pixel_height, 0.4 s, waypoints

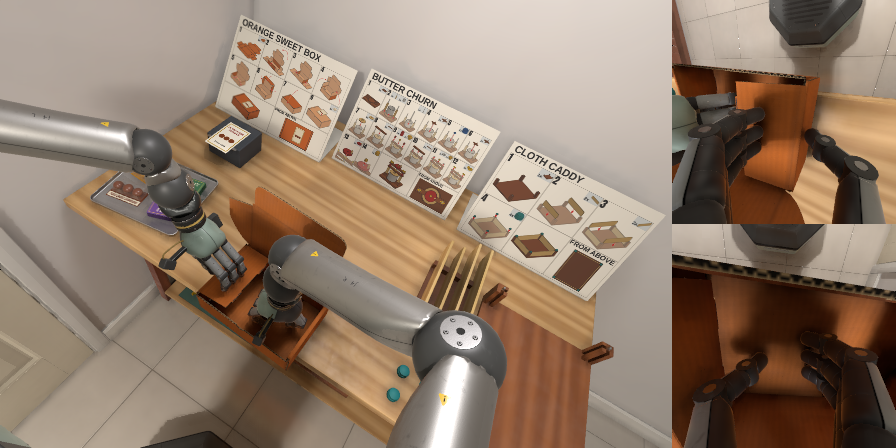R 19 807 318, 0 100 9, -94 -3 34, 37, tips 0 -28 144, 23 28 146, 0 27 146, -23 27 147. L -116 739 384, 36 90 -23, -76 43 50, 47, tips 0 33 145, 23 -30 146, 0 -32 146, -23 -34 147. Base. Camera 828, 15 79 59, 98 -19 0

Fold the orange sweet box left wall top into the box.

R277319012500500500502t500499501i500500501m500499500r500500500 L222275081501499503501t500499500i500499501m500501500r500502499 B500500500
